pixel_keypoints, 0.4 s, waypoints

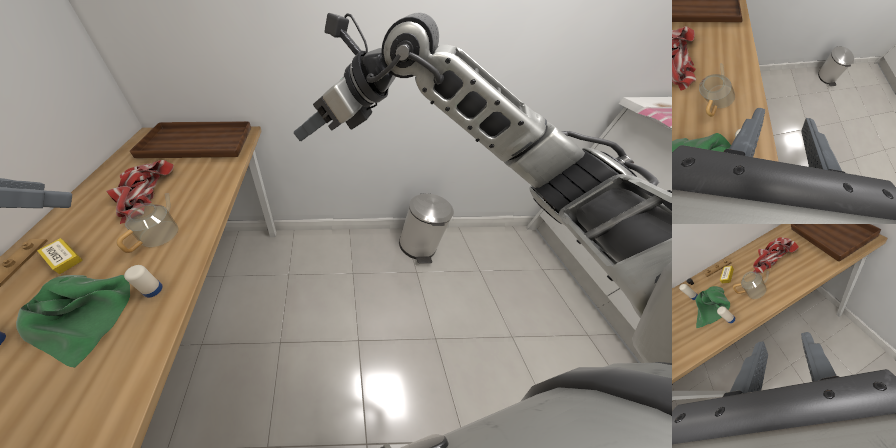R -50 -179 460, -70 23 68, 39 -67 63, 43. L -388 -39 332, 26 -3 97, 93 26 -24, 47. Base. Camera 577, 0 -69 -73

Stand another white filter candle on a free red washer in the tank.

R521296499464365500479344500 L088438501226463500193446500 B586509616
